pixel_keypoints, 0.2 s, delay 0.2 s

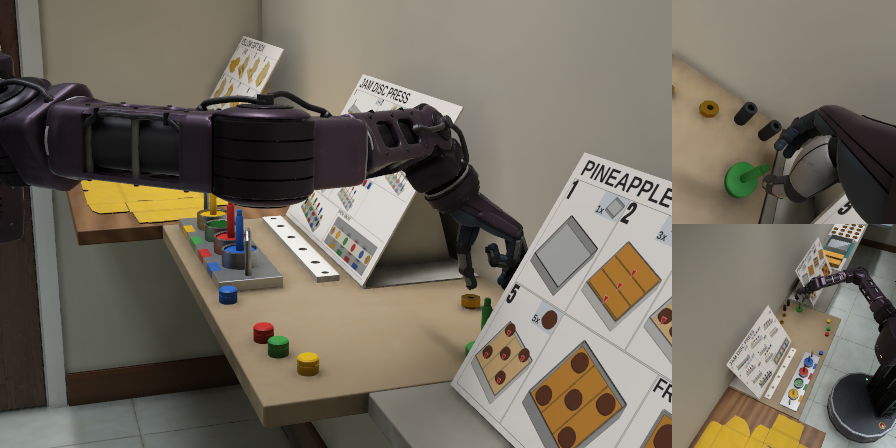R 183 67 1109, -1 96 27, 99 -3 14, 27, tips 13 20 104, 20 59 105, 5 59 105, -8 33 55, -18 33 50. Base. Camera 463, 1 -96 -27

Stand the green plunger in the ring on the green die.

R654483511t500500500m500500500r500500500l501500499
